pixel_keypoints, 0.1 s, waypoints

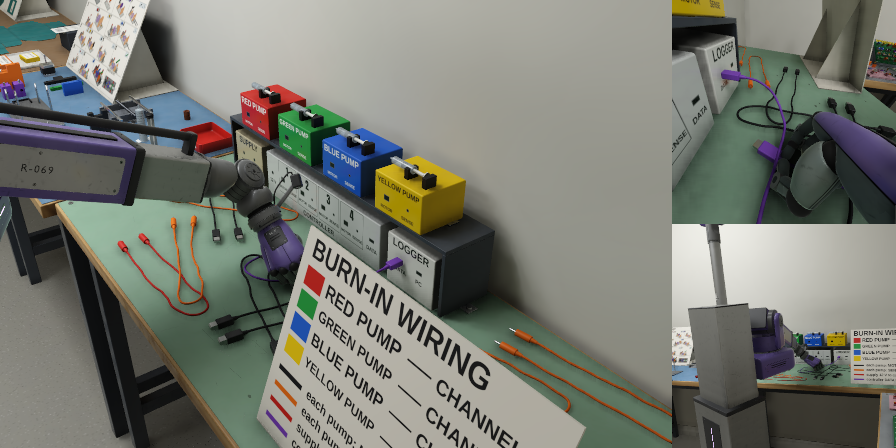R -40 106 1263, 46 69 55, 26 49 -83, 0, tips 19 39 103, 20 53 102, 7 32 70, -8 29 65, -17 31 57. Base. Camera 1530, -1 -86 -51

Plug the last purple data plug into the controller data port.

R444521501475582500477591500t500511494i502490493m500500500r500500499l500500501 B500500500
